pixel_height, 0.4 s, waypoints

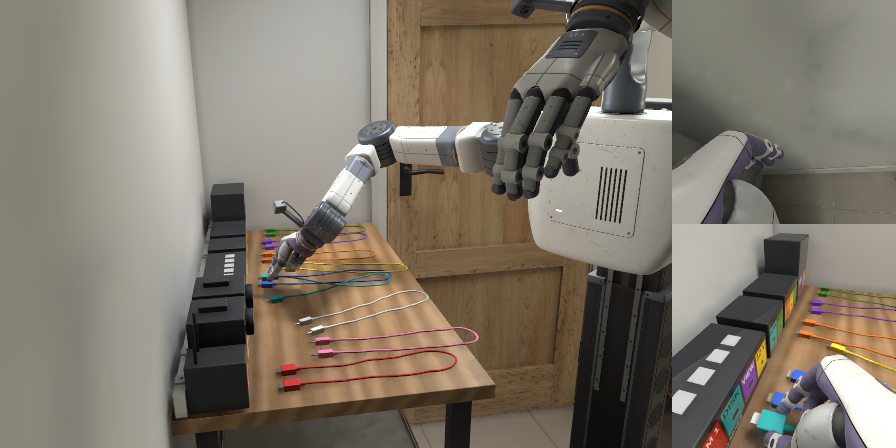R -166 498 1251, -57 82 -7, -12 0 99, 7, tips 16 31 124, 15 62 126, 7 44 63, -10 42 56, -22 41 51. L 199 118 547, 0 100 0, 77 0 64, 96, tips 15 12 123, 21 -106 124, 4 -106 125, -13 -107 122, -28 -104 102. Base. Camera 551, -1 29 96, 100 2 0

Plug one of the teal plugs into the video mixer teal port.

R266277042500500500493t501514496i502485495m500500500r499501499l500500500 L539173433 B500500500
